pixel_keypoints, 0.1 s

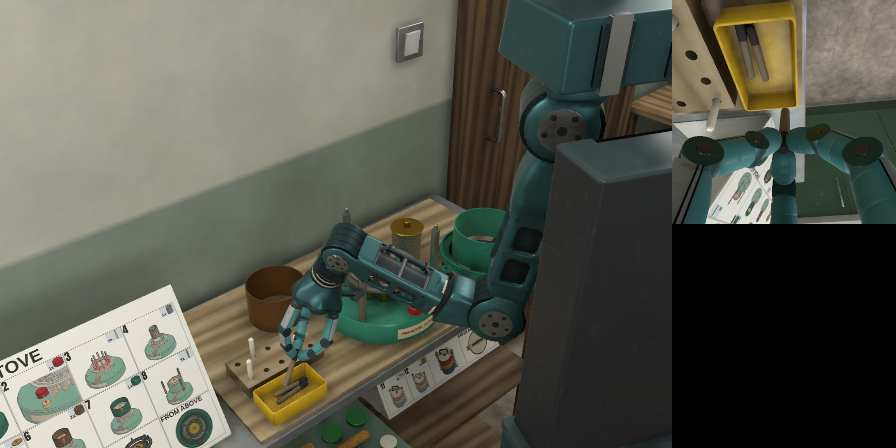R -70 229 1245, -34 91 24, 10 29 -95, 5, tips 0 -11 152, 10 6 151, -9 5 151. Base. Camera 1008, -3 -84 -54

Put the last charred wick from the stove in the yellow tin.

R478626510454708505454716510t500507496i492496495m509495495 B500500500
